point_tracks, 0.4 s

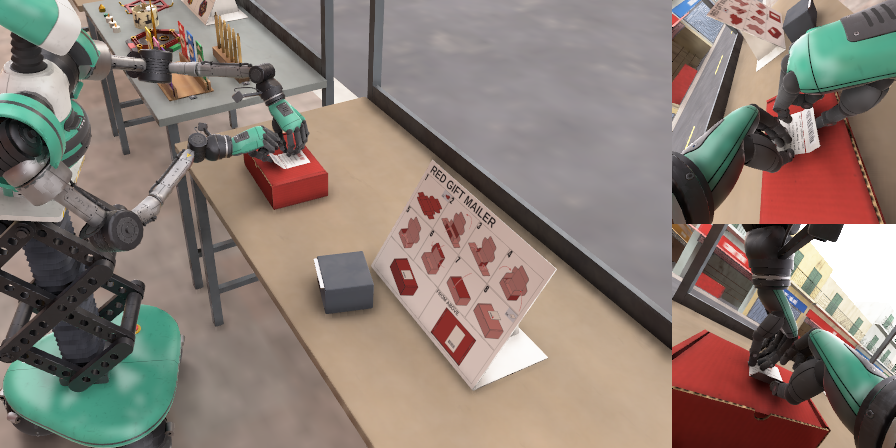R -164 -198 1896, 66 40 64, 69 -67 -29, 19, tips 15 20 124, 15 65 125, 6 44 71, -10 41 62, -21 40 56. L -135 -205 1943, 3 79 62, -68 -43 59, 8, tips 15 -35 124, 21 -57 125, 4 -58 125, -12 -59 122, -28 -61 109. Base. Camera 1111, 0 -79 -61
0: (242.4, 129.3, 1.819)
1: (270.3, 155.6, 1.902)
2: (279.7, 145.6, 1.890)
3: (0.015, 0.020, 0.124)
4: (0.015, 0.065, 0.125)
5: (0.006, 0.044, 0.071)
6: (-0.010, 0.041, 0.062)
7: (-0.021, 0.040, 0.056)
10: (283.4, 111.5, 1.869)
11: (283.6, 147.6, 1.951)
12: (290.0, 151.4, 1.934)
13: (0.015, -0.035, 0.124)
14: (0.021, -0.057, 0.125)
15: (0.004, -0.058, 0.125)
16: (-0.012, -0.059, 0.122)
17: (-0.028, -0.061, 0.109)
base: (0.000, 0.000, 0.000)

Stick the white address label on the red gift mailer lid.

0: (238.5, 122.1, 1.803)
1: (267.5, 148.1, 1.885)
2: (275.6, 139.5, 1.875)
3: (0.014, 0.026, 0.124)
5: (0.006, 0.044, 0.074)
6: (-0.010, 0.041, 0.065)
7: (-0.022, 0.040, 0.059)
10: (283.7, 114.4, 1.875)
11: (283.6, 150.2, 1.958)
12: (290.1, 154.0, 1.941)
13: (0.015, -0.035, 0.125)
14: (0.022, -0.059, 0.126)
15: (0.004, -0.058, 0.126)
